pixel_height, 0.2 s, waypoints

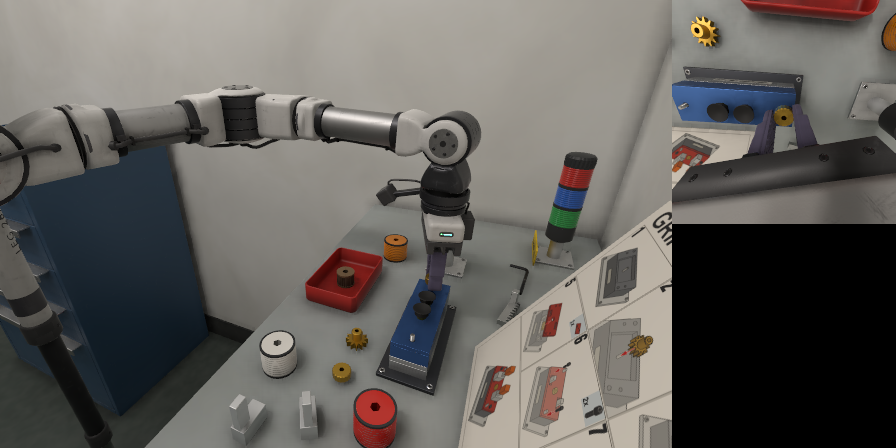R 152 334 483, 0 100 0, 14 0 99, 24. Base. Camera 409, -1 44 90, 100 2 0

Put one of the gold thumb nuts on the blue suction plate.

R433277074500501501515
